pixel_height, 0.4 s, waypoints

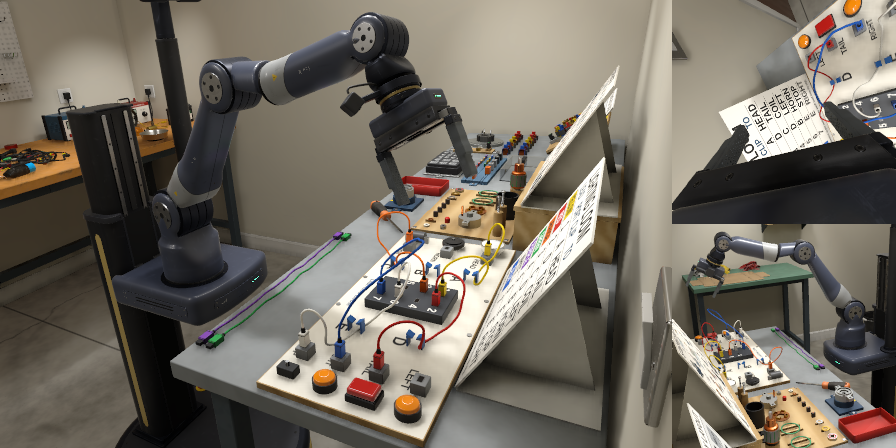R 126 214 672, 29 86 -42, -68 49 55, 110. Base. Camera 511, -2 37 93, 100 6 0

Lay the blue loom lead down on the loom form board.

R427188282491488516448 B500500500
